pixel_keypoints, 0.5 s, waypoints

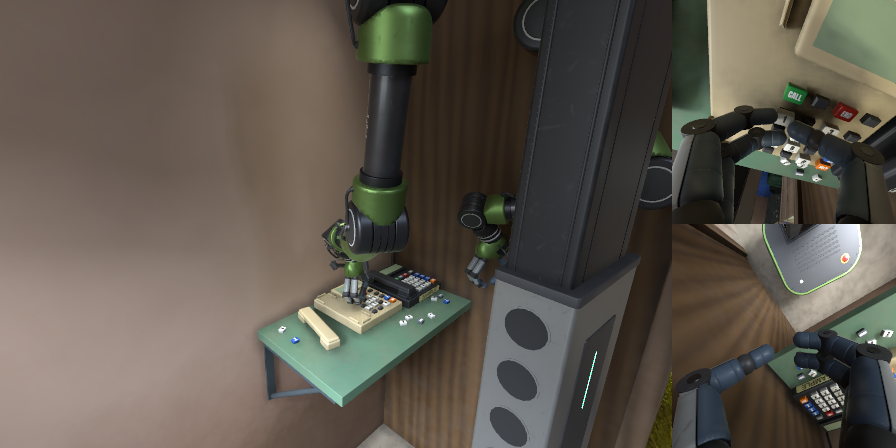R 427 173 991, 1 96 30, -97 8 -25, 18, tips 0 -18 130, 12 17 131, -12 17 130. L 73 237 1077, 13 98 17, 52 -21 83, 4, tips 0 12 128, 12 -15 131, -12 -4 129. Base. Camera 1392, 0 -95 -30

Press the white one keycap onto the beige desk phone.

R654530500654588499644591501t500500500i500500500m500500500 L519553503524609496519614489t500504500i500496500m500496500 B500500500
